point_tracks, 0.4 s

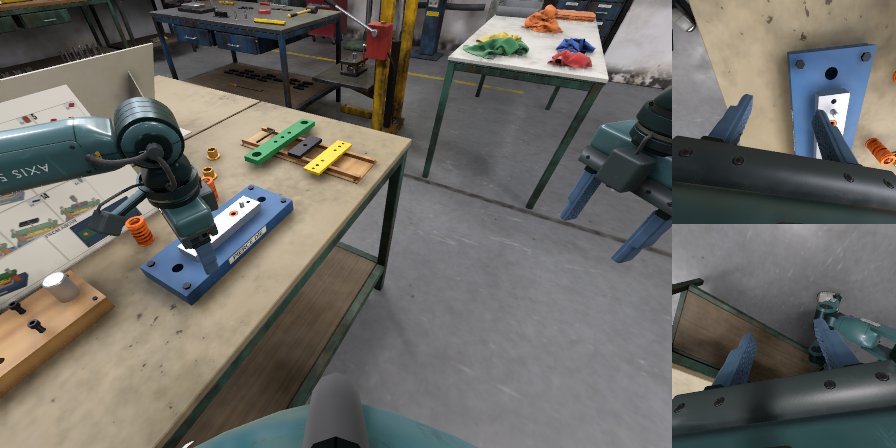R 331 8 385, 0 74 67, 27 65 -71, 68. L -220 42 489, -6 68 73, -66 -58 48, 70. Base. Head 0 43. Camera 482, 0 -73 -68
0: (665.8, 142.4, 0.304)
1: (568.3, 208.0, 0.416)
2: (629.6, 254.4, 0.354)
10: (174.2, 192.6, 0.402)
11: (186.5, 232.5, 0.511)
12: (211.1, 267.1, 0.467)
base: (0.000, 0.000, 0.000)
head: (-0.001, 0.752)

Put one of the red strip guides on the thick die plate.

0: (665.8, 142.3, 0.304)
1: (568.2, 208.0, 0.416)
2: (629.6, 254.4, 0.354)
10: (62.3, 211.3, 0.348)
11: (87.7, 253.2, 0.449)
12: (132.0, 281.5, 0.429)
